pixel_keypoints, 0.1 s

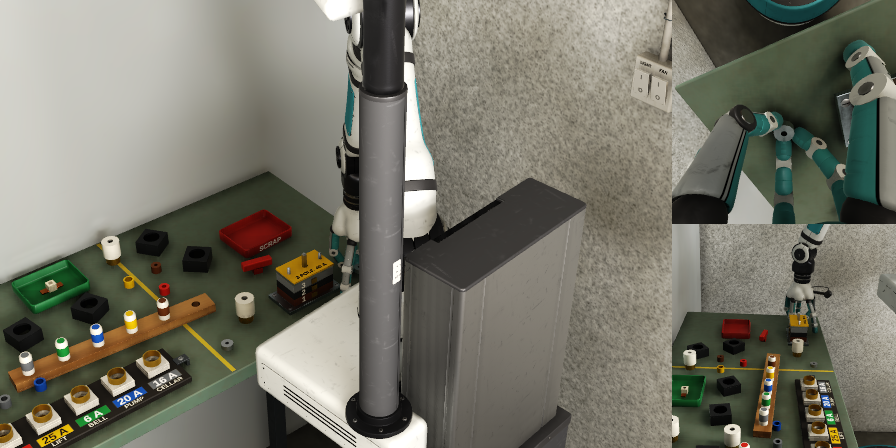R 45 82 2044, 1 82 57, -81 -33 49, 16, tips 0 -16 146, 89 -29 145, 10 13 146, -10 13 146, -88 -29 145. Base. Camera 1250, -1 -82 -57

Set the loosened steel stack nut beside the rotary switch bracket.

R522486500531568500514556501t500499500i500500500m500501500r500501500l500500500 B500500500
